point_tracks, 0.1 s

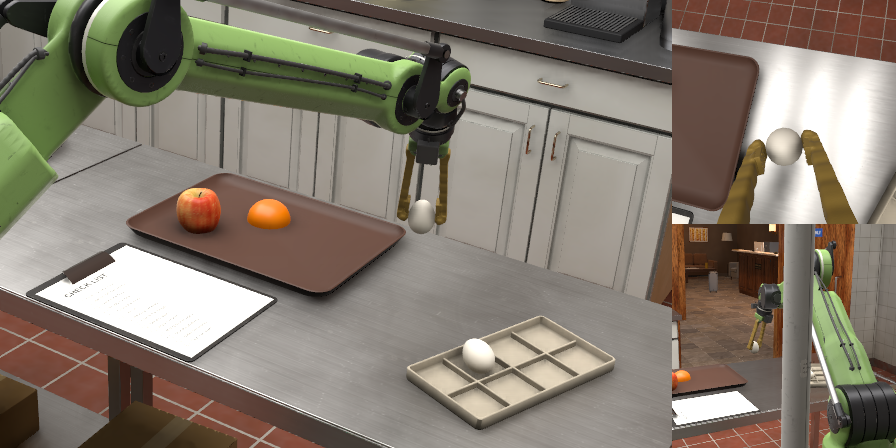R 135 -20 1759, -2 72 69, 99 12 -9, 41. Camera 867, 7 -90 -43
0: (427.1, 151.7, 1.676)
1: (401.8, 207.9, 1.762)
2: (440.7, 212.5, 1.756)

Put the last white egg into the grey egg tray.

0: (449.3, 163.7, 1.637)
1: (424.0, 221.0, 1.723)
2: (460.7, 225.2, 1.717)
